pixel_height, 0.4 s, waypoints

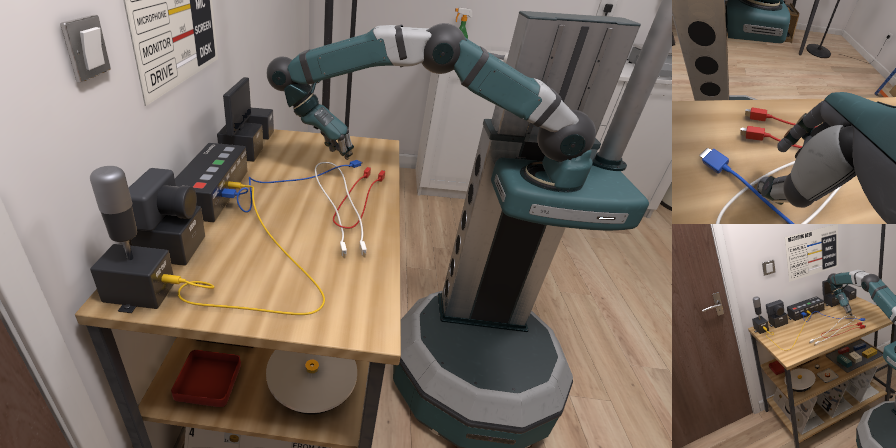R 30 457 1029, 22 90 37, 74 9 -67, 21, tips 15 22 124, 15 72 125, 6 44 74. Base. Camera 525, 3 55 83, 100 -5 0

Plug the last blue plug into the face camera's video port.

R338150069501501500500t500500500i500500500m500500499 B450500504
